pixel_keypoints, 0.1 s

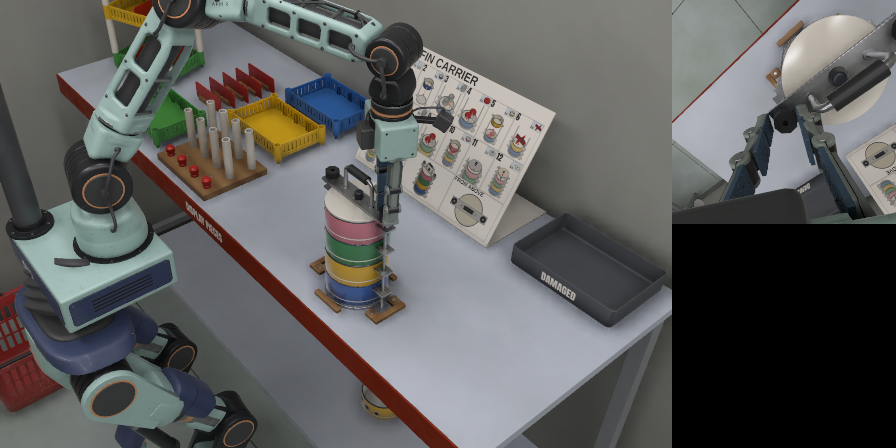R 85 -30 1258, 1 78 63, -23 -61 76, 31. Base. Camera 1011, 0 -78 -63

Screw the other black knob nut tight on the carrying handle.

R552381499560482503539461496 B500500500
